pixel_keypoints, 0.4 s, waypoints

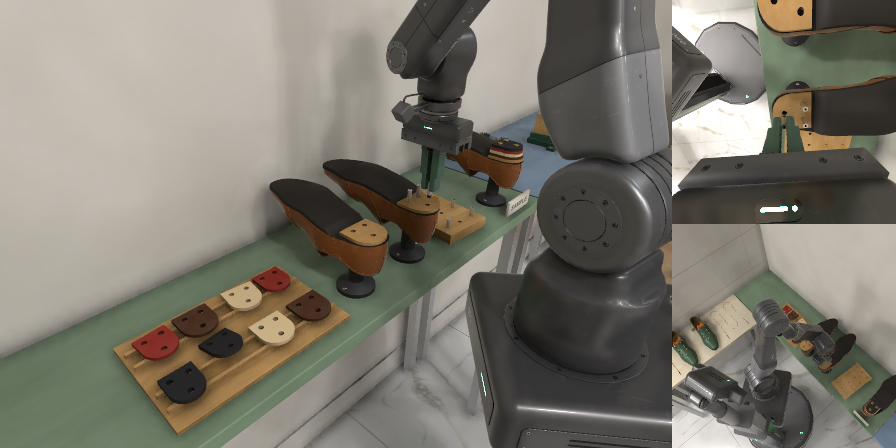R 169 -74 818, 0 87 50, -70 -35 62, 7. Camera 519, 0 -86 -50

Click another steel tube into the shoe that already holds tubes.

R599347506596446508588441503
